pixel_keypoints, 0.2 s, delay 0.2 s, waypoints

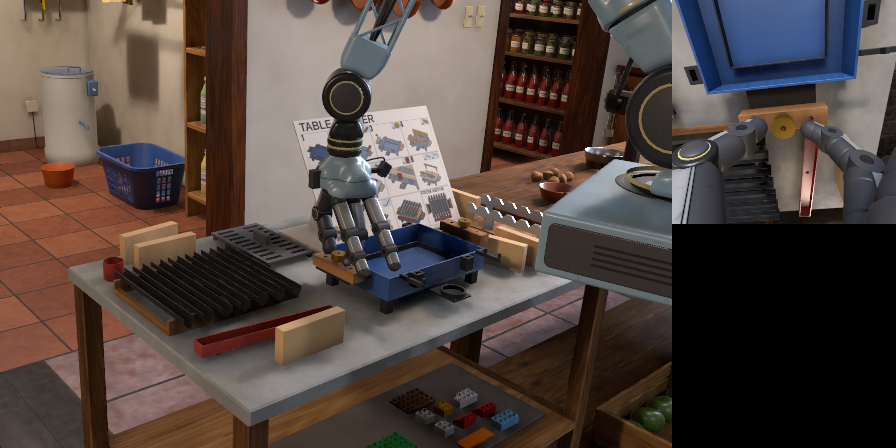R 5 44 1350, -5 94 34, 53 31 -79, 37, tips 0 -31 176, 30 124 157, 0 29 178, -30 122 159. Base. Camera 599, 5 -94 -33

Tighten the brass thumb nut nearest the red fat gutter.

R505439500489528497515543503t500500500i500500500m500500500r500502498 B500500500
